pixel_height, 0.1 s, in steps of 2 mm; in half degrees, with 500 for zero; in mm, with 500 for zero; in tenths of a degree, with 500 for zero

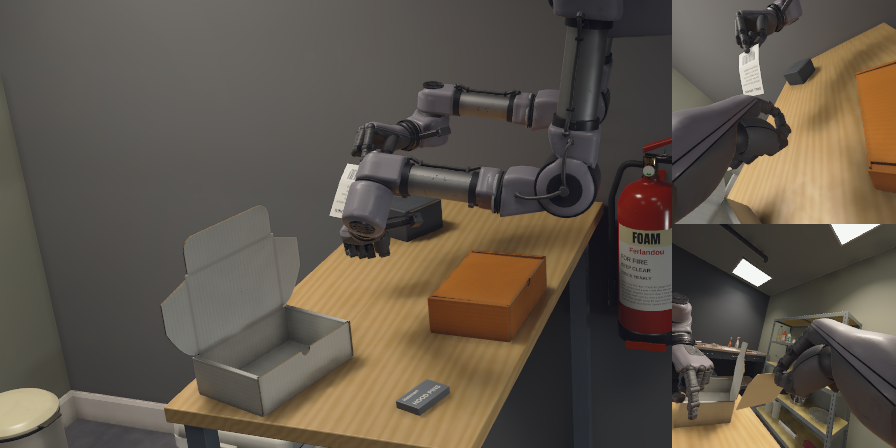R -4 563 1888, -46 54 -70, -66 -74 -14, 0, tips 14 40 123, 21 49 125, 5 45 63, -12 43 56, -28 40 51. L 5 694 1672, 5 97 22, 13 21 -97, 0, tips 32 -78 94, 26 -110 121, 5 -40 64, -11 -38 59, -27 -36 54. Base. Camera 1665, -4 34 94, 99 11 0

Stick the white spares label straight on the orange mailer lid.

R363166551500500500500t502509497i499490496m500500500r500499500l500500500 L377267486500500500500t500500501i500500500m500500500r500500500l500500500
